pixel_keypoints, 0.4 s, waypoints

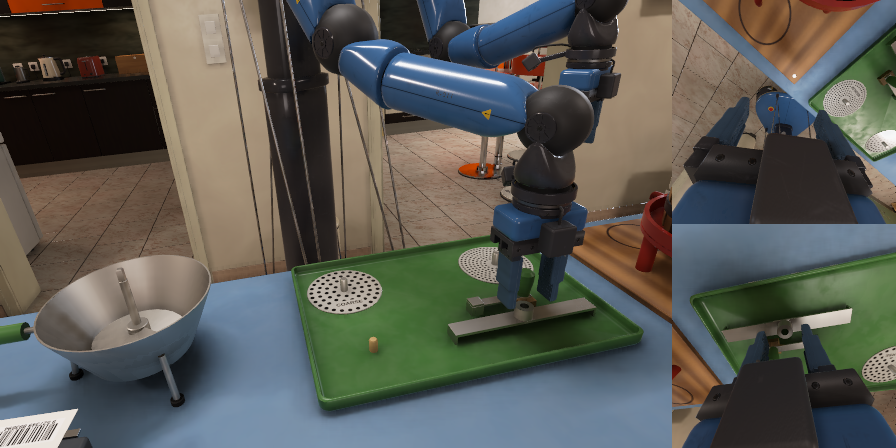R 252 89 553, 7 90 43, -98 15 -16, 48. L 415 -143 731, 7 90 43, -73 34 -60, 94. Base. Camera 393, -7 -90 -43

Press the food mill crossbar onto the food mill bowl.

R699504520709617518663630519 L748268500 B500500500
